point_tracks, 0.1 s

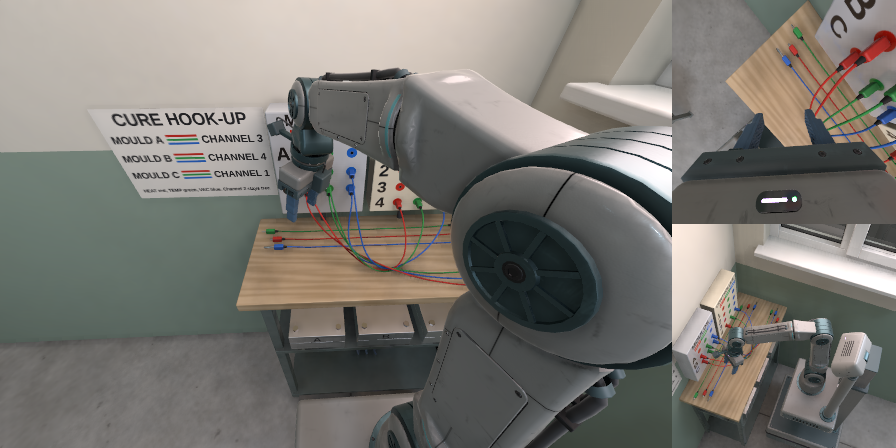R -74 -36 544, -20 66 73, 54 -55 64, 58. Base. Camera 539, 0 -76 -65
0: (307.6, 160.2, 0.457)
1: (289.4, 215.9, 0.519)
2: (312.0, 197.7, 0.569)
base: (0.000, 0.000, 0.000)

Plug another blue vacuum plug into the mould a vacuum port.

0: (287.9, 182.8, 0.478)
1: (275.6, 237.6, 0.532)
2: (291.4, 215.6, 0.589)
